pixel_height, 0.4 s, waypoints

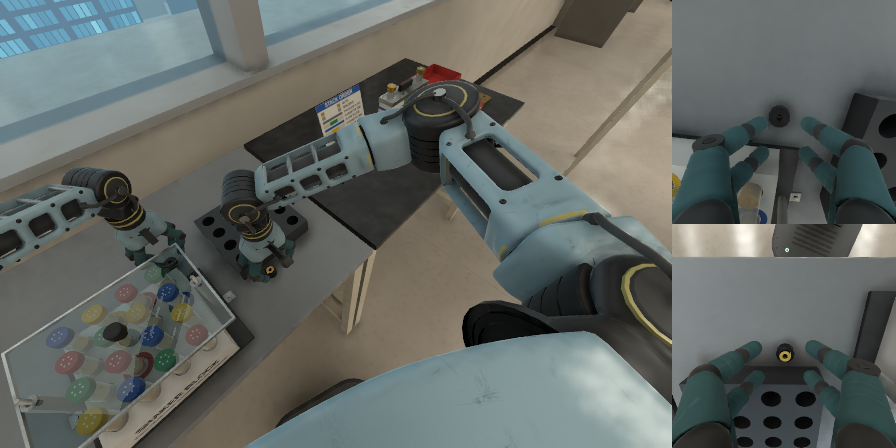R -144 536 283, 0 100 0, -69 1 -73, 44, tips 18 -30 131, 19 30 131, -19 30 131, -19 -30 131. L -399 549 316, 0 100 0, 60 0 80, 33, tips 19 25 131, 19 -25 131, -19 -24 131, -19 25 131. Base. Camera 610, 0 81 59, 100 0 0

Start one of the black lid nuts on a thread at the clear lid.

R274275015500500500501t500499500i500500500m500500500r500500500 L165252061500500500499t500500500i500500500m500500500r500500500 B500500500
